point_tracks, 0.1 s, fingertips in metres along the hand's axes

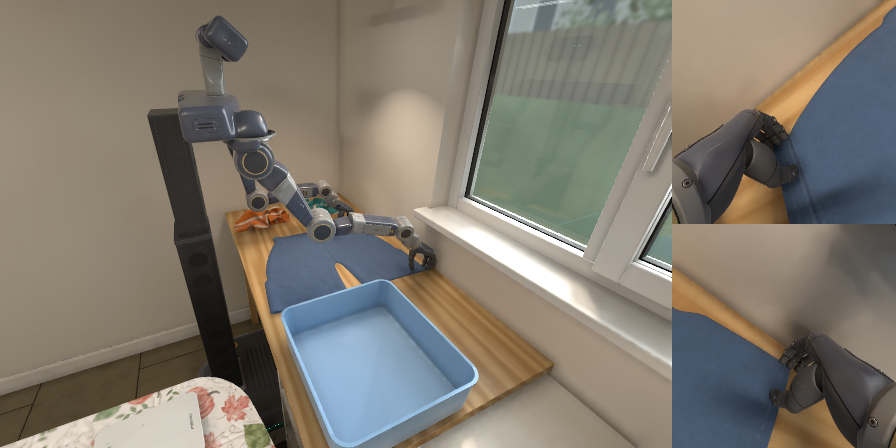R 331 169 1244, 0 89 46, 91 -19 37, 42, tips 15 18 124, 21 75 125, 4 75 125, -12 76 122, -27 78 109. L 51 7 1551, 0 89 46, -91 19 -37, 41, tips 15 -19 125, 21 -75 125, 4 -75 125, -12 -76 122, -27 -78 109. Base. Camera 1542, 0 -89 -46
0: (421.4, 239.4, 1.189)
1: (411.3, 267.1, 1.233)
2: (423.8, 263.4, 1.256)
3 thumb: (0.015, 0.018, 0.124)
4 index: (0.021, 0.075, 0.125)
5 middle: (0.004, 0.075, 0.125)
6 ring: (-0.012, 0.076, 0.122)
7 little: (-0.027, 0.078, 0.109)
10: (345.6, 202.5, 1.496)
11: (339.6, 225.7, 1.540)
12: (350.7, 223.3, 1.563)
13 thumb: (0.015, -0.019, 0.125)
14 index: (0.021, -0.075, 0.125)
15 middle: (0.004, -0.075, 0.125)
16 ring: (-0.012, -0.076, 0.122)
17 little: (-0.027, -0.078, 0.109)
base: (0.000, 0.000, 0.000)

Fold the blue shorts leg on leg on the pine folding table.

0: (421.0, 240.0, 1.190)
1: (411.0, 267.7, 1.234)
2: (423.5, 263.9, 1.257)
3 thumb: (0.015, 0.019, 0.124)
4 index: (0.021, 0.076, 0.125)
7 little: (-0.027, 0.077, 0.109)
10: (345.6, 203.1, 1.498)
11: (339.6, 226.3, 1.542)
12: (350.6, 223.9, 1.564)
14 index: (0.021, -0.074, 0.125)
15 middle: (0.004, -0.076, 0.125)
16 ring: (-0.012, -0.075, 0.122)
